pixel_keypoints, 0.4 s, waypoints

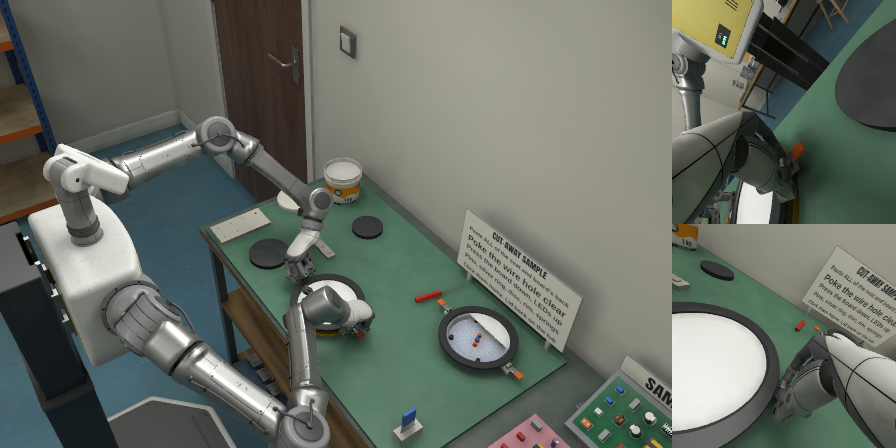R 47 283 1740, -3 69 73, 85 -36 38, 1, tips 18 40 120, 18 67 122, 7 48 68, -11 46 60. L -89 161 1874, 25 90 36, 70 -42 57, 2, tips 18 -39 120, 19 -65 122, 7 -48 68, -11 -47 60. Base. Camera 1402, 0 -75 -66

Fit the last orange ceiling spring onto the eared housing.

R519621506514662506518659505t503531486i507467480m500500500r500499501 L458533506470585505467588507t504468485i507533479m500500500r500500500 B500500500
